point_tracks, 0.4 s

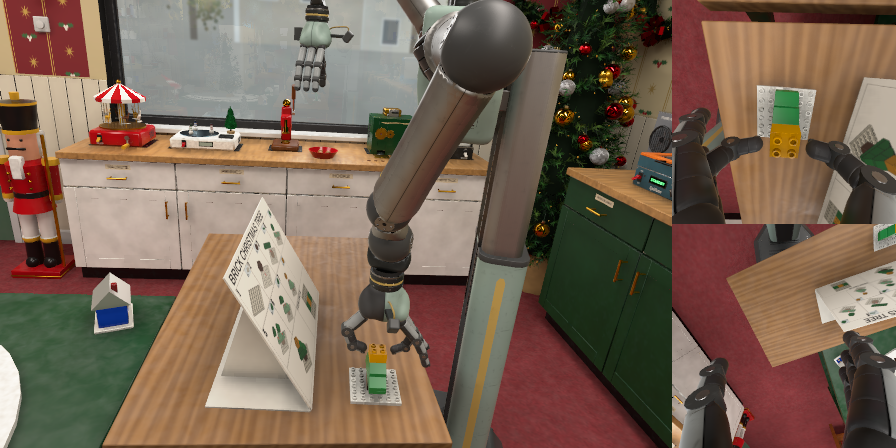R -55 -368 1201, -6 93 36, -24 34 -91, 126, tips 0 -75 145, 23 74 147, 0 74 147, -23 74 147. L 80 243 872, -6 93 37, -100 -5 -2, 43, tips 0 32 128, 23 -86 141, 0 -29 130, -23 -93 137. Base. Camera 621, 6 -93 -36
0: (315.7, 32.1, 1.157)
1: (321.2, 80.2, 1.267)
2: (305.5, 83.7, 1.134)
3: (0.000, -0.075, 0.145)
4: (0.023, 0.074, 0.147)
5: (0.000, 0.074, 0.147)
6: (-0.023, 0.074, 0.147)
10: (383.4, 296.2, 0.827)
11: (360.7, 350.6, 0.871)
12: (394.0, 352.1, 0.872)
13: (0.000, 0.032, 0.128)
14: (0.023, -0.086, 0.141)
15: (0.000, -0.029, 0.130)
16: (-0.023, -0.093, 0.137)
base: (0.000, 0.000, 0.000)

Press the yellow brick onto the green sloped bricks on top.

0: (315.6, 32.2, 1.157)
1: (321.2, 80.3, 1.267)
2: (305.5, 83.8, 1.134)
10: (386.9, 277.2, 0.796)
11: (354.4, 334.3, 0.839)
12: (406.4, 336.7, 0.841)
13: (0.000, 0.049, 0.145)
14: (0.023, -0.102, 0.130)
15: (0.000, -0.048, 0.147)
16: (-0.023, -0.101, 0.130)
